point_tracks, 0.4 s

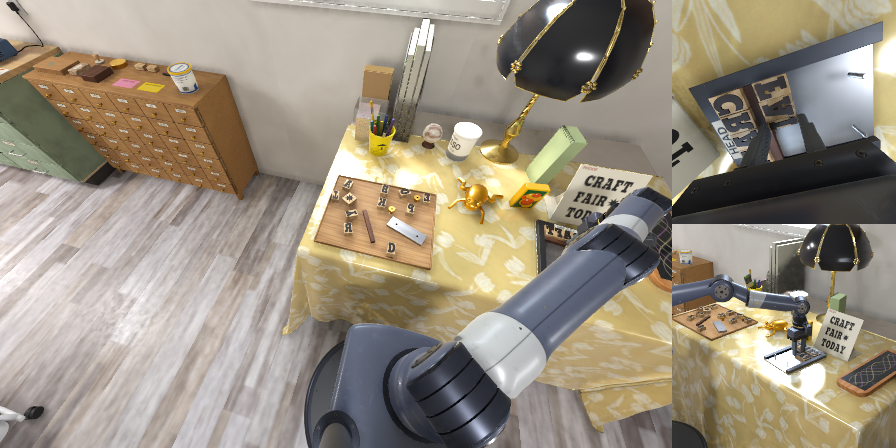R 753 78 804, -1 56 83, -38 77 -52, 41. Base. Camera 751, 0 -56 -83
0: (606.1, 227.1, 0.705)
1: (571.3, 239.9, 0.820)
2: (573.4, 255.7, 0.789)
base: (0.000, 0.000, 0.000)

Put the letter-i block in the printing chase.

0: (606.9, 227.3, 0.704)
1: (571.9, 238.0, 0.823)
2: (574.3, 257.7, 0.784)
